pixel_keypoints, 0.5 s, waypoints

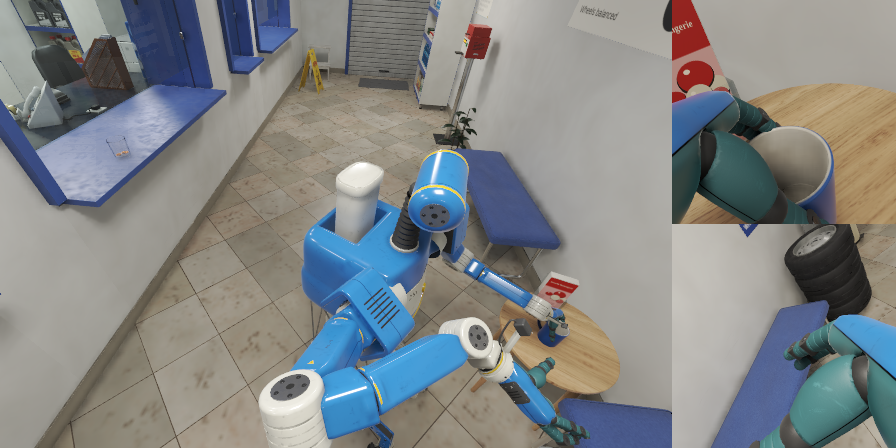R 427 323 565, 90 17 40, 8 84 -54, 96, tips 15 -12 123, 21 106 124, 4 106 125. L 895 433 1227, 33 88 34, -74 46 -49, 72, tips 17 0 126, 22 -86 126, 5 -88 127. Base. Camera 1665, 4 -75 -66

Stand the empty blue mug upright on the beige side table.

R683761500 L714623502711671497722645507t499512498i499482499m500479499 B500500500
